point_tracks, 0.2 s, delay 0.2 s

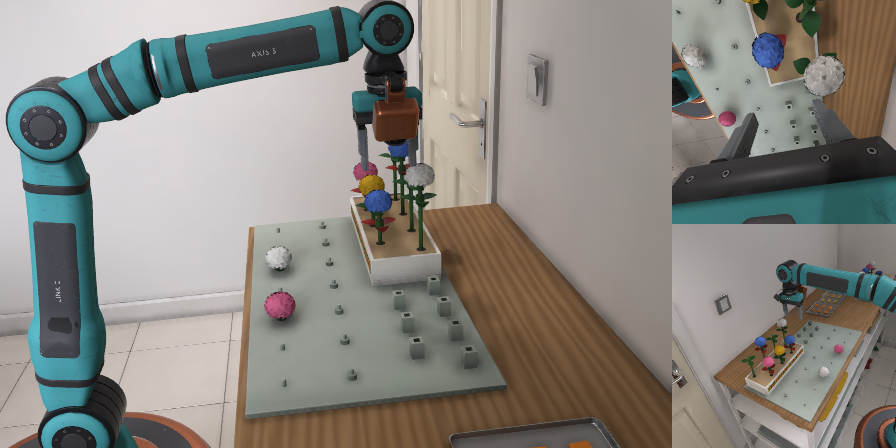R 91 -110 1139, 6 92 39, 99 -10 7, 72. Camera 595, -7 -92 -39
0: (385.4, 90.4, 1.092)
1: (361.4, 162.0, 1.136)
2: (413.8, 157.2, 1.142)

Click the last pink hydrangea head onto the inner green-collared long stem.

0: (334.1, 126.7, 1.067)
1: (311.5, 198.6, 1.110)
2: (365.4, 193.5, 1.117)
